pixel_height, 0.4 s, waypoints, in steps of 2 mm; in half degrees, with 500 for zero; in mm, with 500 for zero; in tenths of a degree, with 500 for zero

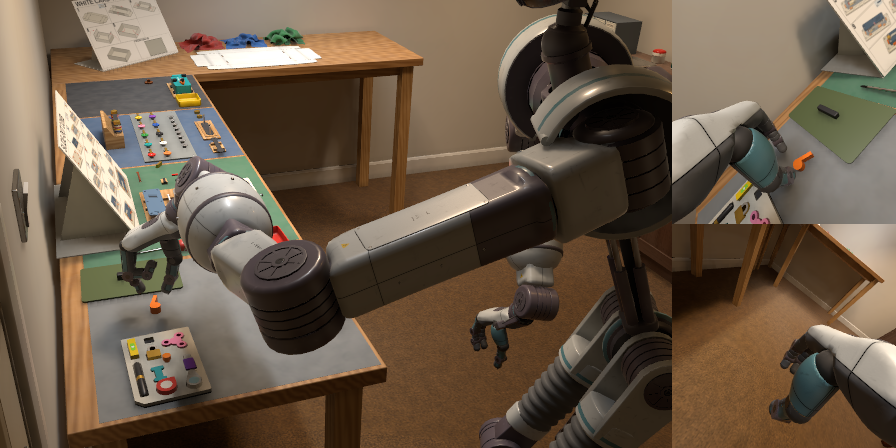R 427 1161 1557, 0 100 1, -42 -1 91, 60, tips 21 18 153, 30 98 155, 6 98 154. L -341 760 1219, 0 100 -2, 100 0 2, 16, tips 22 -33 153, 23 -83 155, 8 -54 93. Base. Camera 1676, 1 45 89, 100 -2 0

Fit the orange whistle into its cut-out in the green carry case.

R488352257500500500501t501500500i500500500m500500500 L152295443500499500501t500500500i500500500m500500500 B500500500
